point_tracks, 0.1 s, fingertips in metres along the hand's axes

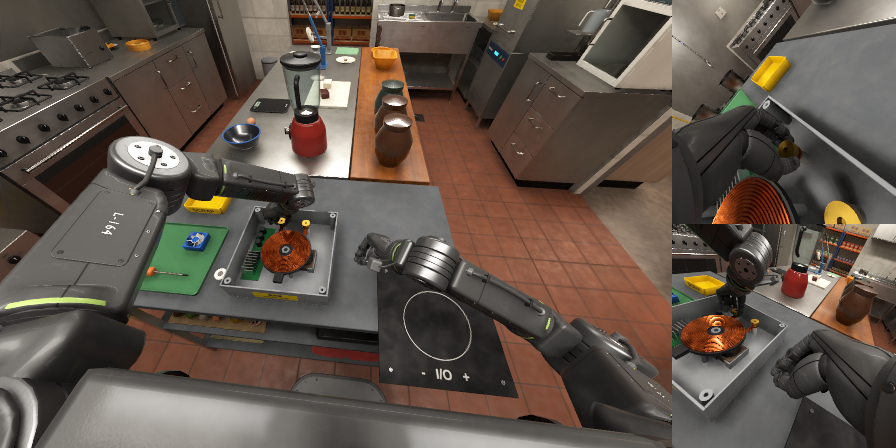R 58 85 535, -44 57 69, -6 -79 61, 0, tips 13 35 102, 20 41 105, 5 40 105, -8 35 51, -18 34 46. L -176 -7 727, 1 62 78, 94 26 -22, 16, tips 14 -24 104, 21 -53 105, 5 -53 104, -8 -36 47, -19 -36 42. Base. Head 6 51. Camera 623, 0 -62 -78
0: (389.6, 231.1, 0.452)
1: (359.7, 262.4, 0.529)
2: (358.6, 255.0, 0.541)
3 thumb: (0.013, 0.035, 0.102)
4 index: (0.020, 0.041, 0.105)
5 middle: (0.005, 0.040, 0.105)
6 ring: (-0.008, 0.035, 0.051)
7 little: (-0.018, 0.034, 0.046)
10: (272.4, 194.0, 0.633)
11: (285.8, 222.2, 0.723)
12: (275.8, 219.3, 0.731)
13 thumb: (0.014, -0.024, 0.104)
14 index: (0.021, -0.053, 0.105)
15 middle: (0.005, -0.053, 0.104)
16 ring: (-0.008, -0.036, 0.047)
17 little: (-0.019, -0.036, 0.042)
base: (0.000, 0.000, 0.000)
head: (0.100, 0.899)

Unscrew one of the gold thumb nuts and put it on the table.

0: (389.6, 230.8, 0.452)
1: (359.7, 262.1, 0.529)
2: (358.6, 254.7, 0.541)
3 thumb: (0.013, 0.037, 0.102)
4 index: (0.020, 0.040, 0.104)
5 middle: (0.005, 0.039, 0.104)
10: (272.9, 193.6, 0.632)
11: (284.1, 220.7, 0.726)
12: (277.7, 220.2, 0.727)
13 thumb: (0.016, -0.045, 0.096)
14 index: (0.018, -0.039, 0.101)
15 middle: (0.005, -0.044, 0.101)
16 ring: (-0.008, -0.035, 0.047)
17 little: (-0.018, -0.036, 0.042)
